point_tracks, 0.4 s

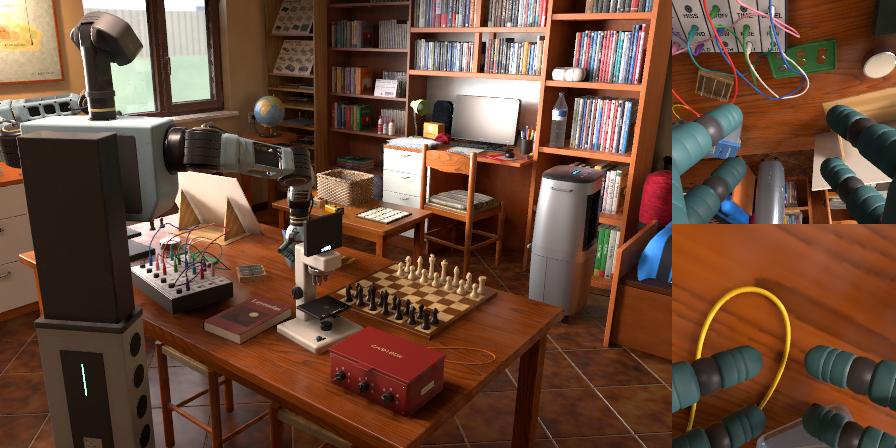R -119 128 2012, -1 96 29, -97 -7 21, 19, tips 19 -18 109, 19 18 109, -19 18 109, -19 -18 109. L -635 -185 1900, 34 77 53, -63 -23 74, 47, tips 19 32 131, 19 -32 131, -19 -32 131, -19 32 131. Base. Camera 1538, 0 -95 -30
0: (298.3, 227.0, 1.977)
1: (304.4, 262.5, 2.008)
2: (292.9, 261.4, 2.016)
3: (0.019, -0.018, 0.109)
4: (0.019, 0.018, 0.109)
5: (-0.019, 0.018, 0.109)
6: (-0.019, -0.018, 0.109)
10: (108.8, 130.0, 1.836)
11: (125.6, 161.5, 1.925)
12: (133.9, 165.0, 1.875)
13: (0.019, 0.032, 0.131)
14: (0.019, -0.032, 0.131)
15: (-0.019, -0.032, 0.131)
16: (-0.019, 0.032, 0.131)
base: (0.000, 0.000, 0.000)

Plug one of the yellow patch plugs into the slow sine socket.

0: (298.1, 243.4, 1.999)
1: (304.3, 278.2, 2.029)
2: (293.2, 276.9, 2.040)
10: (108.6, 130.0, 1.835)
11: (125.4, 161.4, 1.924)
12: (133.7, 165.0, 1.873)
